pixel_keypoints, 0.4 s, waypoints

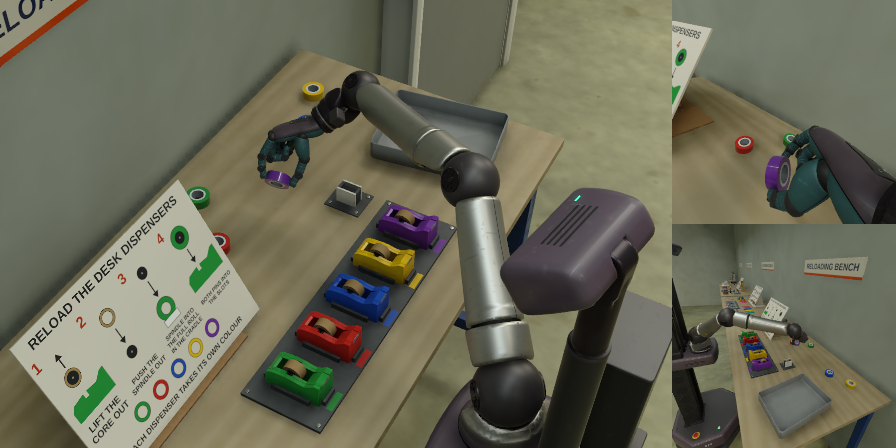R -114 -95 1964, -25 91 34, -96 -27 1, 29, tips 15 16 125, 15 75 125, 6 45 63, -10 43 56, -22 41 51. Base. Camera 1440, 0 -70 -72

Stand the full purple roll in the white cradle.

R505322531491411512477402517t501516497i501485497m500500501r500500500l501499501
